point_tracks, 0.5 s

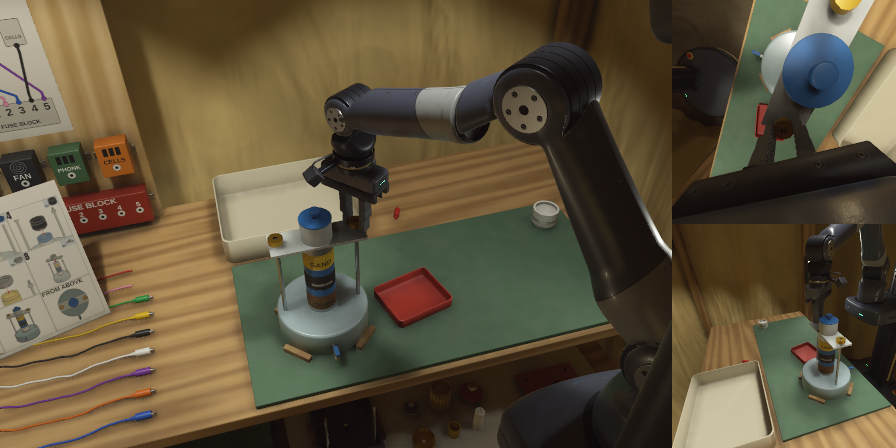R 36 -6 1101, 5 77 64, -81 -35 48, 25. Base. Camera 1761, -5 -77 -64
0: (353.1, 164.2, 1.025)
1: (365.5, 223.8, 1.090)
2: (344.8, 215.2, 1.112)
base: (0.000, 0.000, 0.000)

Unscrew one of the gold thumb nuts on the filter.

0: (353.0, 164.2, 1.024)
1: (365.0, 215.8, 1.108)
2: (345.2, 222.9, 1.095)
